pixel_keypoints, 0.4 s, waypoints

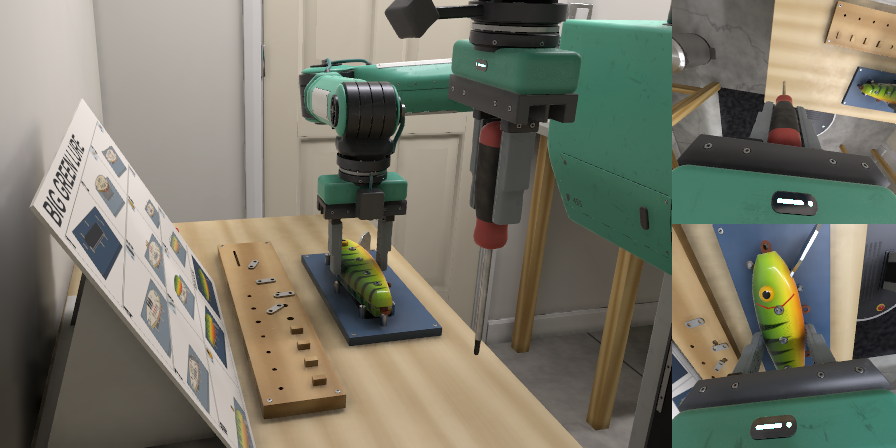R 31 53 898, -3 94 34, 97 -6 25, 54. L 128 -19 526, -3 94 34, -26 -33 90, 29. Base. Camera 387, 3 -94 -34

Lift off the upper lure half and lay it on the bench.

R525420496500550497544545494 L675233500646453491669474509 B500500500
